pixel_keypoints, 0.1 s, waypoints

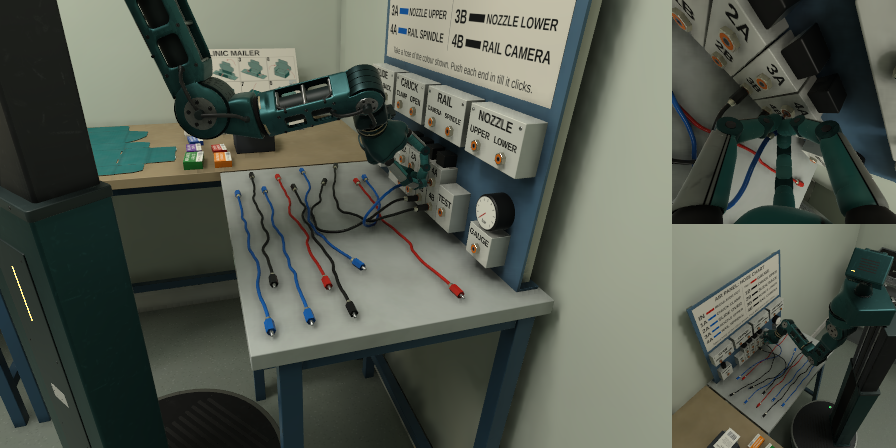R 173 -94 904, 70 57 43, 49 5 -87, 0, tips 0 -11 149, 0 0 144, -10 6 151. Base. Camera 444, 2 -89 -46

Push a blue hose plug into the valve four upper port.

R548372502579429515594428488t500525483i479488480m535480467 B500500500
